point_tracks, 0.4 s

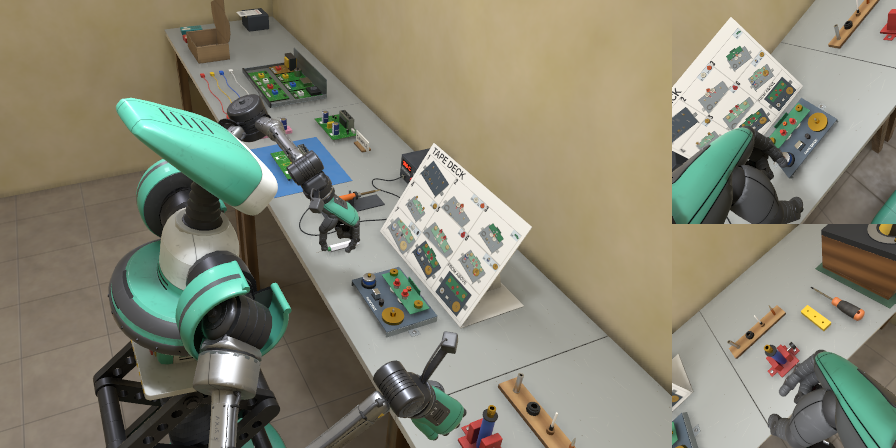R 178 301 1099, -1 2 100, 75 66 0, 13, tips 15 27 124, 15 67 125, 6 43 74, -10 40 66, -22 39 60. L 2 53 1442, -18 80 57, -98 -8 -21, 25, tips 15 -19 124, 15 -74 126, 7 -44 74, -10 -40 66, -22 -39 60. Base. Camera 1096, 2 -80 -60
0: (448.2, 412.2, 0.979)
1: (428.2, 386.5, 1.099)
2: (442.1, 398.7, 1.099)
3: (0.015, 0.027, 0.124)
4: (0.015, 0.067, 0.125)
5: (0.006, 0.043, 0.074)
6: (-0.010, 0.040, 0.066)
7: (-0.022, 0.039, 0.060)
10: (346.0, 203.7, 1.373)
11: (326.5, 245.1, 1.437)
12: (345.5, 246.4, 1.447)
13: (0.015, -0.019, 0.124)
14: (0.015, -0.074, 0.126)
15: (0.007, -0.044, 0.074)
16: (-0.010, -0.040, 0.066)
17: (-0.022, -0.039, 0.060)
base: (0.000, 0.000, 0.000)

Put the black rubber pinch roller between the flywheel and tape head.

0: (448.4, 412.3, 0.979)
1: (428.5, 386.6, 1.099)
2: (442.2, 398.7, 1.099)
4: (0.015, 0.066, 0.125)
5: (0.007, 0.043, 0.074)
6: (-0.010, 0.040, 0.065)
7: (-0.021, 0.039, 0.060)
10: (345.5, 203.4, 1.374)
11: (325.6, 244.7, 1.438)
12: (344.7, 246.1, 1.447)
17: (-0.021, -0.039, 0.060)
